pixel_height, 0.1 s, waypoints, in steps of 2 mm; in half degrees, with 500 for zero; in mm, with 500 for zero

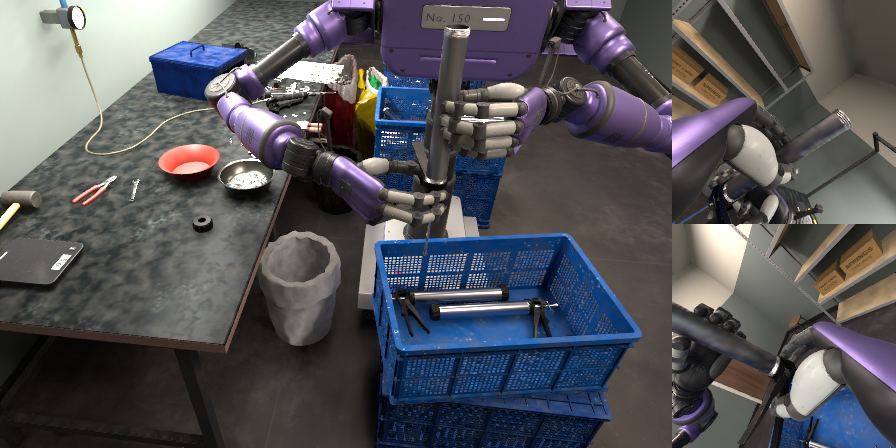R 231 633 968, 98 8 20, 18 15 -97, 91, tips 21 29 217, 43 141 219, 10 152 219, -17 75 98, -39 73 89. L 247 422 957, -100 -3 6, 6 6 100, 44, tips 26 -47 217, 37 -117 219, 7 -117 219, -21 -117 213, -48 -116 191. Camera 1635, 0 62 79, 100 0 0

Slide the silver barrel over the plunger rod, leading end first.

R428183502501489500485t507526496i498489499m501486498r500500499l501500500 L450104607501515498486t501473493i499515496m501507498r500505499l500500500
